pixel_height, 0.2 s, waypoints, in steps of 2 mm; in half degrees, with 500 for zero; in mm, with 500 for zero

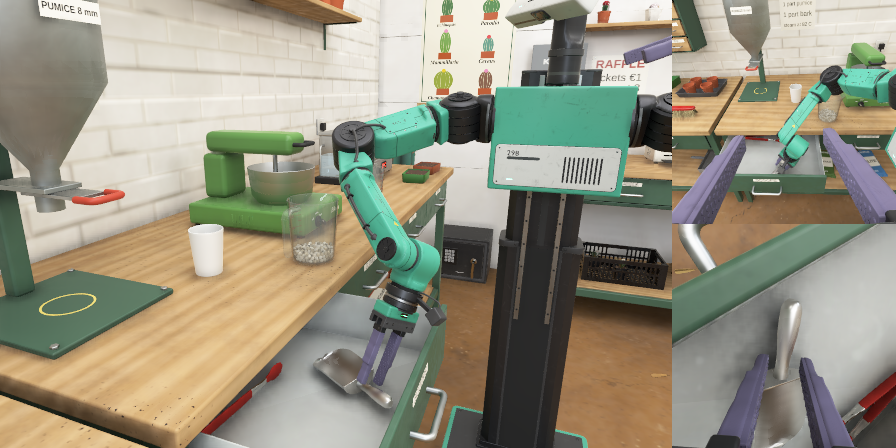R 62 500 738, -36 90 -25, -74 -44 -51, 32. L 413 -45 665, -89 35 29, 30 -3 95, 80. Camera 1246, 0 28 96, 100 0 0

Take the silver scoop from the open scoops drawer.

R368383366500500500500 L643054645500500500500
